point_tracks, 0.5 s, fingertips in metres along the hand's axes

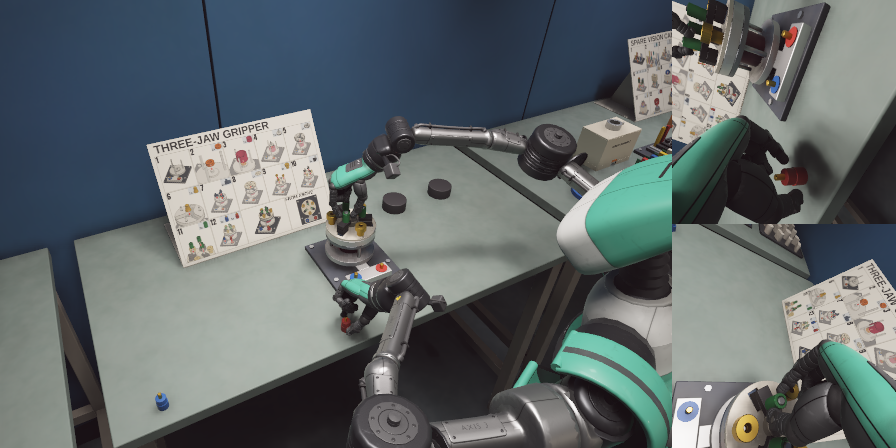R 21 -26 1132, -3 79 62, -100 -4 1, 9, tips 16 29 124, 16 61 126, 7 44 66, -10 42 59, -22 40 53. L 25 205 1054, -47 75 46, 23 61 -76, 19, tips 15 -23 124, 15 -70 125, 7 -44 74, -10 -40 66, -22 -39 59. Base. Camera 840, 2 -78 -62
0: (346.5, 166.6, 1.058)
1: (350.7, 212.0, 1.132)
2: (338.1, 211.5, 1.133)
3 thumb: (0.016, 0.029, 0.124)
4 index: (0.016, 0.061, 0.126)
5 middle: (0.007, 0.044, 0.066)
6 ring: (-0.010, 0.042, 0.059)
7 little: (-0.022, 0.040, 0.053)
10: (375.5, 280.1, 0.999)
11: (349.0, 326.8, 1.039)
12: (344.5, 312.8, 1.069)
13 thumb: (0.015, -0.023, 0.124)
14 index: (0.015, -0.070, 0.125)
15 middle: (0.007, -0.044, 0.074)
16 ring: (-0.010, -0.040, 0.066)
17 little: (-0.022, -0.039, 0.059)
base: (0.000, 0.000, 0.000)

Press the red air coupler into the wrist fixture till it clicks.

0: (346.5, 166.6, 1.058)
1: (351.8, 212.1, 1.132)
2: (336.9, 211.4, 1.132)
3 thumb: (0.015, 0.026, 0.125)
4 index: (0.015, 0.067, 0.126)
5 middle: (0.007, 0.044, 0.070)
6 ring: (-0.010, 0.042, 0.063)
7 little: (-0.022, 0.040, 0.057)
10: (375.5, 280.0, 0.998)
11: (348.4, 324.9, 1.043)
12: (345.0, 314.4, 1.065)
13 thumb: (0.016, -0.028, 0.124)
14 index: (0.015, -0.063, 0.125)
15 middle: (0.006, -0.044, 0.074)
16 ring: (-0.010, -0.041, 0.065)
